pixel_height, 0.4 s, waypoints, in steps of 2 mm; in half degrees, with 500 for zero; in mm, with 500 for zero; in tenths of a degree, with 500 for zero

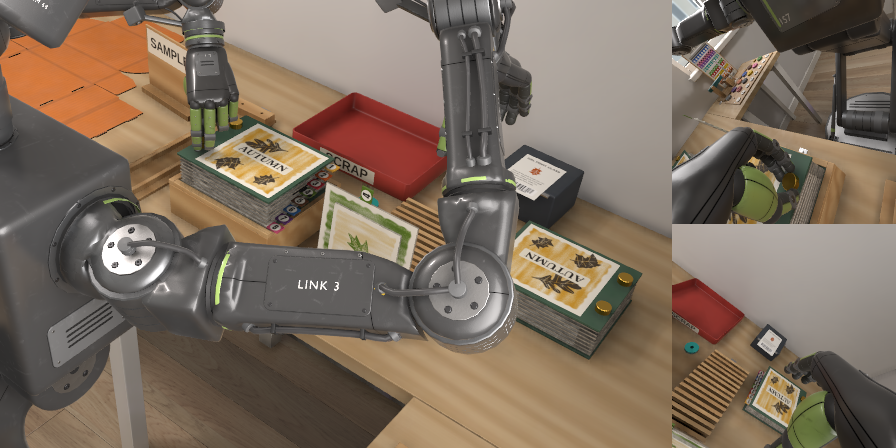R 202 528 880, -1 100 1, 60 0 80, 96, tips 15 -12 123, 21 106 124, 4 106 125, -13 107 122, -28 104 102. L -160 718 1120, 1 100 0, -23 0 97, 16, tips 15 -32 125, 24 -64 125, 6 -61 126, -10 -40 66, -21 -39 60. Base. Camera 1632, 4 62 79, 100 -7 0

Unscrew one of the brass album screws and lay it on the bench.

R468127552500500500500 L201137456500446500484t501491498i499506499m500504498r500500497l501500497 B500500500
